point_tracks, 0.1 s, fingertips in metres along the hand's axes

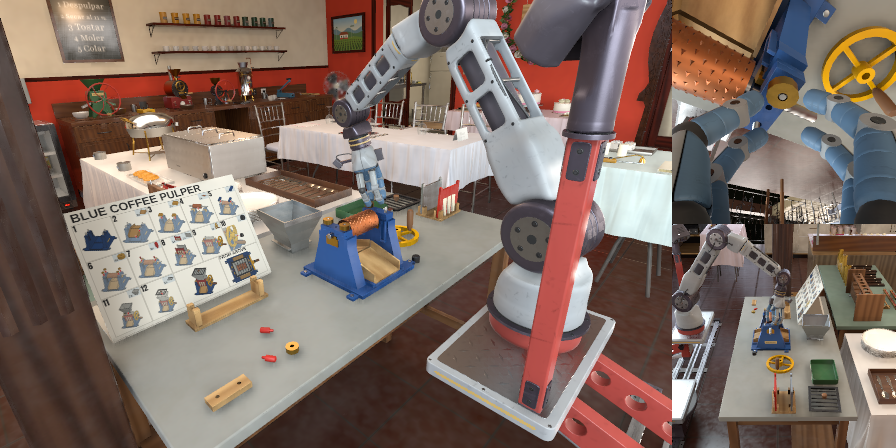R 113 -75 1122, 29 91 31, 23 -38 90, 32, tips 19 -24 146, 18 24 147, -18 23 146, -18 -23 147. Base. Camera 550, -3 -92 -38
0: (363.2, 156.7, 1.086)
1: (373.0, 199.8, 1.099)
2: (375.6, 194.1, 1.145)
3 thumb: (0.019, -0.024, 0.146)
4 index: (0.018, 0.024, 0.147)
5 middle: (-0.018, 0.023, 0.146)
6 ring: (-0.018, -0.023, 0.147)
base: (0.000, 0.000, 0.000)

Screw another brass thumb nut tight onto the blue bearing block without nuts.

0: (363.3, 157.2, 1.077)
1: (377.5, 198.4, 1.107)
2: (370.2, 193.2, 1.153)
5 middle: (-0.018, 0.024, 0.146)
